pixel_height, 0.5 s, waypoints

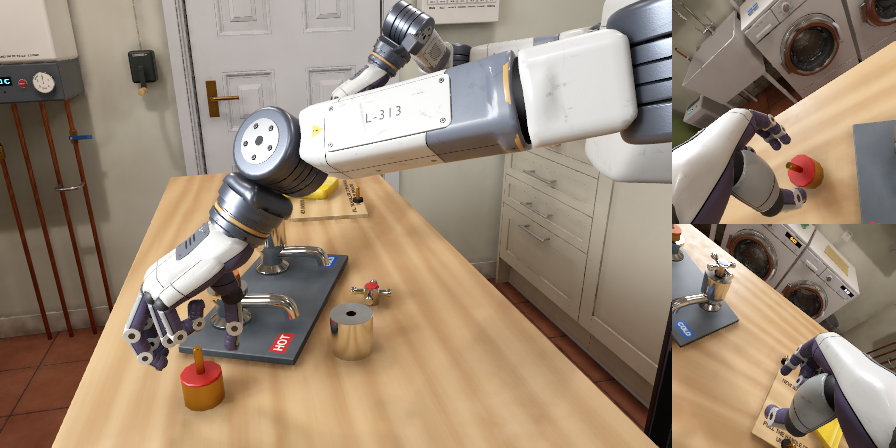R 27 196 961, 0 100 0, -99 0 -13, 25, tips 15 19 124, 15 75 126, 7 44 74, -10 40 66, -21 40 59. L -158 301 461, 0 100 0, 96 0 28, 56, tips 15 -11 124, 24 -81 125, 6 -82 125, -10 -41 61, -21 -39 55. Base. Camera 368, -1 35 94, 100 4 0

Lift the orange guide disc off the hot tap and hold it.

R354140172t500500500i500500500m500500500r500500500l500500499 L208267117500516500499t500499500i500500500m500500500r500501503l500500503 B500500500
